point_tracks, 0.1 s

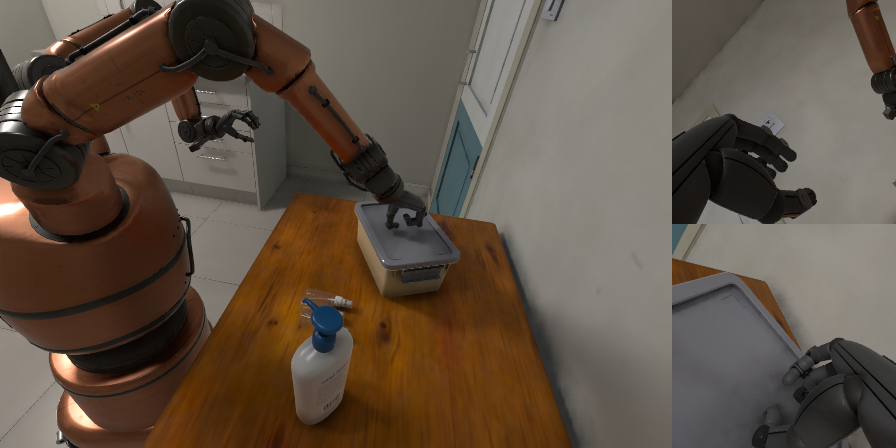R 154 8 730, 2 79 61, 98 -15 16, 15, tips 14 20 91, 14 59 92, 5 36 62, -8 33 55. L -237 -256 907, 86 50 -3, -37 68 64, 28, tips 12 -19 105, 17 -60 105, 3 -59 105, -11 -60 102. Camera 537, 6 -81 -59
0: (409.8, 180.1, 0.657)
1: (396.1, 227.7, 0.727)
2: (410.6, 225.4, 0.733)
3: (0.014, 0.020, 0.091)
4: (0.014, 0.059, 0.092)
5: (0.005, 0.036, 0.062)
6: (-0.008, 0.033, 0.055)
10: (214.1, 110.8, 0.911)
11: (248.8, 139.0, 0.922)
12: (252.3, 124.3, 0.892)
13: (0.012, -0.019, 0.105)
14: (0.017, -0.060, 0.105)
15: (0.003, -0.059, 0.105)
16: (-0.011, -0.060, 0.102)

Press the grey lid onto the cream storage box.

0: (408.9, 185.2, 0.663)
1: (395.3, 231.9, 0.733)
2: (409.9, 229.6, 0.739)
6: (-0.008, 0.034, 0.055)
10: (214.0, 110.7, 0.910)
11: (248.8, 138.9, 0.922)
12: (252.3, 124.2, 0.891)
13: (0.012, -0.018, 0.105)
14: (0.017, -0.059, 0.105)
